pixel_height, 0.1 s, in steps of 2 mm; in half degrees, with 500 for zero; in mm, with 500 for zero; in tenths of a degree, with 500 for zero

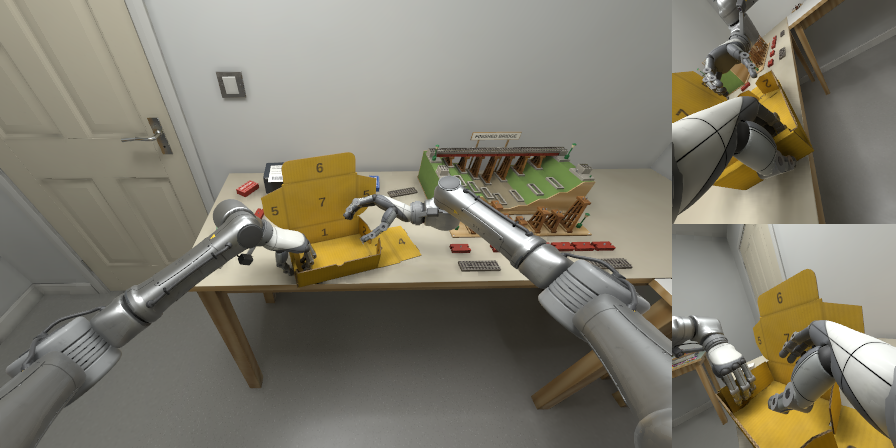R 58 509 570, -80 49 -34, -54 -36 76, 63, tips 12 10 134, 25 90 136, 6 89 135, -11 90 131. L -103 596 488, 5 100 2, -95 5 -31, 21, tips 16 -32 134, 25 -69 135, 7 -70 135, -12 -70 131. Base. Camera 1479, 0 66 75, 100 0 0

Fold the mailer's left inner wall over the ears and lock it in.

R364224483486508508515t499493500i500507500m500507500r500508500 L297269441500500500497t501498500i499501500m500501500r500500500 B500500500
